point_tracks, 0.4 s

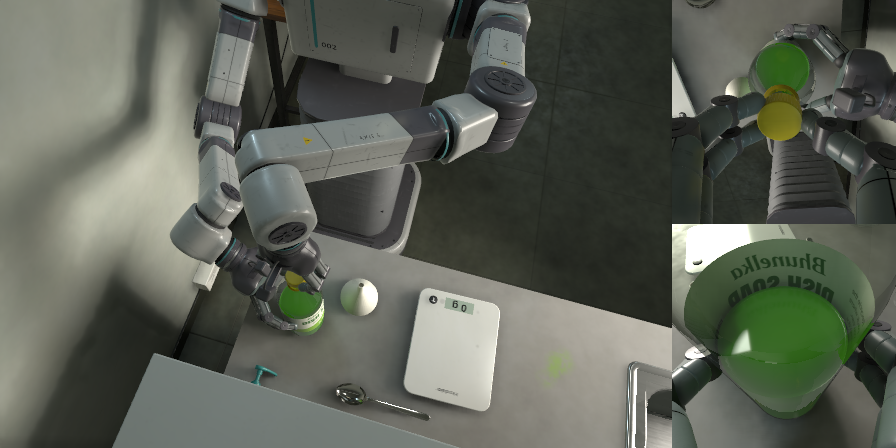R -69 152 926, 75 59 31, -47 80 -38, 75, tips 0 -48 145, 12 44 147, -12 45 146. L -67 80 773, 0 42 91, -91 -38 17, 22, tips 0 19 145, 12 -21 146, -12 -20 146. Camera 1007, 1 -42 -91
0: (248.7, 267.2, 0.889)
1: (310.9, 281.4, 0.944)
2: (286.2, 323.9, 0.908)
3: (0.000, -0.048, 0.145)
4: (0.012, 0.044, 0.147)
5: (-0.012, 0.045, 0.146)
10: (286.4, 244.5, 0.665)
11: (281.2, 267.9, 0.777)
12: (304.8, 278.4, 0.770)
13: (0.000, 0.019, 0.145)
14: (0.012, -0.021, 0.146)
15: (-0.012, -0.020, 0.146)

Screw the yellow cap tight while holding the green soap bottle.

0: (248.4, 267.2, 0.889)
1: (308.8, 284.5, 0.942)
2: (287.9, 320.5, 0.912)
3: (0.000, -0.015, 0.139)
4: (0.012, 0.017, 0.142)
5: (-0.012, 0.018, 0.142)
10: (287.1, 246.9, 0.674)
11: (286.0, 271.5, 0.785)
12: (301.1, 278.2, 0.780)
13: (0.000, -0.008, 0.131)
14: (0.012, 0.001, 0.138)
15: (-0.012, 0.003, 0.137)
